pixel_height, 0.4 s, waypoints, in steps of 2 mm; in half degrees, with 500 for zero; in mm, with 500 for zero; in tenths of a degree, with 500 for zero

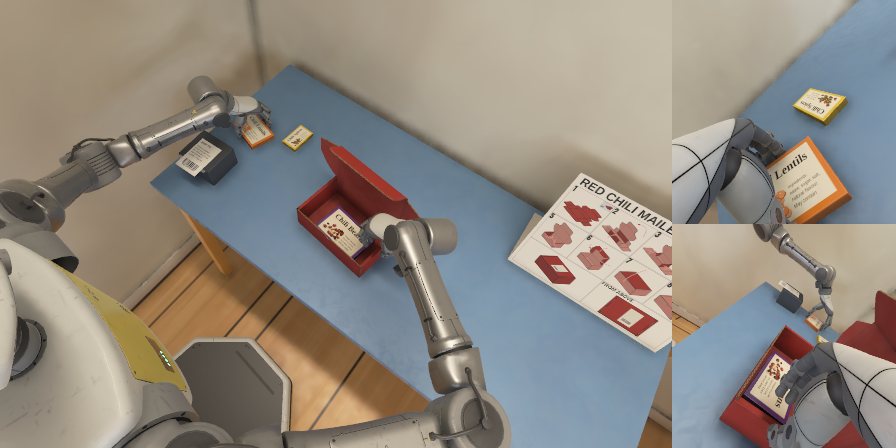R 132 911 397, 0 100 0, -71 0 70, 32, tips 15 26 134, 24 75 135, 6 75 135, -12 75 132. L -232 1013 854, 0 100 1, -81 1 -59, 80, tips 10 -1 134, 25 -98 136, 7 -98 135, -11 -98 131. Base. Camera 1828, 3 89 45, 100 -3 0

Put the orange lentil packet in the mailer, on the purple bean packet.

R374246459500500500501t500499501i500500500m500500500 L252126415499500501486t499484501i500508501m500507500r500503500 B500500501
